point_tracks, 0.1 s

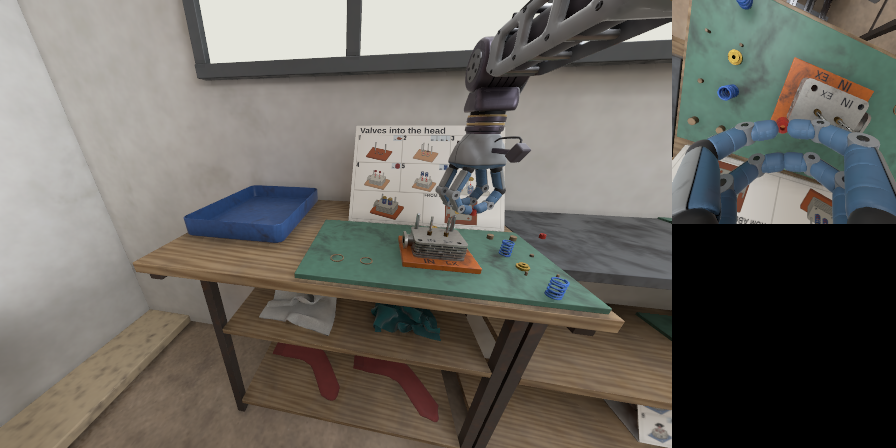R 265 -27 462, 0 92 39, -98 9 -20, 8, tips 18 -12 130, 18 11 131, -18 5 129, -18 -6 129. Base. Camera 261, 0 -92 -40
0: (477.7, 149.0, 0.415)
1: (469.1, 209.6, 0.465)
2: (457.5, 210.6, 0.459)
3: (0.018, -0.012, 0.130)
4: (0.018, 0.011, 0.131)
5: (-0.018, 0.005, 0.129)
6: (-0.018, -0.006, 0.129)
base: (0.000, 0.000, 0.000)

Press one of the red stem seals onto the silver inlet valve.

0: (465.0, 145.8, 0.409)
1: (454.7, 207.1, 0.460)
2: (448.7, 208.8, 0.451)
3: (0.018, -0.003, 0.125)
4: (0.018, -0.005, 0.121)
5: (-0.018, -0.008, 0.121)
6: (-0.018, 0.007, 0.121)
